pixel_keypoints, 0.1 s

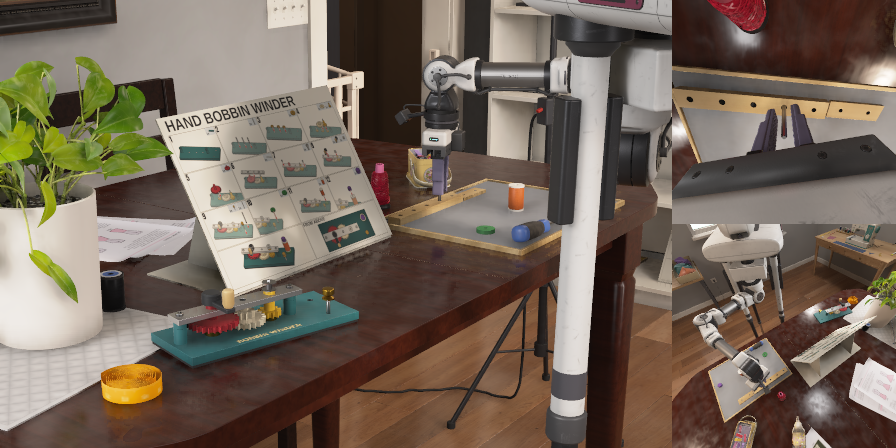R 205 -73 2206, 0 96 28, 33 -26 91, 20. Base. Camera 583, -1 -96 -27

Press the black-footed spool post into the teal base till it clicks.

R603353500601445504604441496 B500500500
